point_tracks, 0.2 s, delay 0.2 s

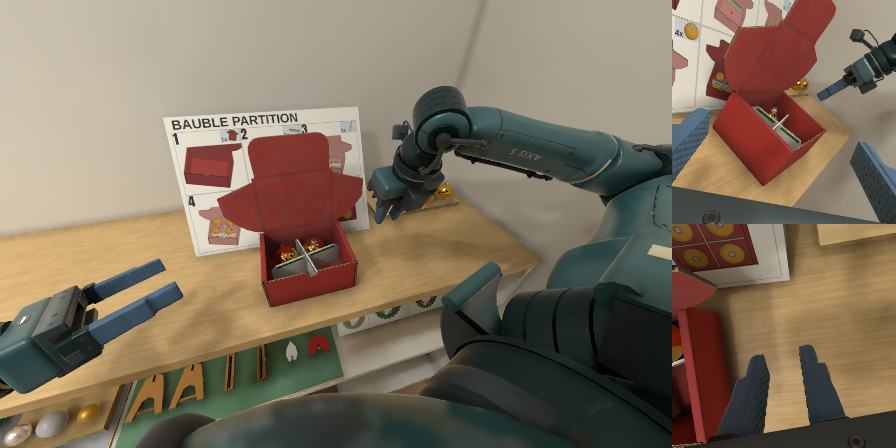R 103 -18 453, -12 53 84, 93 -22 28, 25. L -233 74 296, 68 -41 61, 70 12 -70, 110. Base. Camera 1208, 0 -77 -63
0: (409.9, 171.6, 0.352)
1: (376.0, 216.6, 0.447)
2: (395.4, 211.9, 0.460)
10: (19.6, 346.5, 0.223)
11: (167.9, 295.5, 0.251)
12: (152.4, 266.2, 0.342)
base: (0.000, 0.000, 0.000)

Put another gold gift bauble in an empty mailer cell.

0: (437.4, 155.7, 0.404)
1: (402.2, 198.4, 0.501)
2: (419.5, 194.7, 0.512)
10: (19.6, 346.5, 0.223)
11: (168.0, 295.4, 0.251)
12: (152.4, 266.2, 0.342)
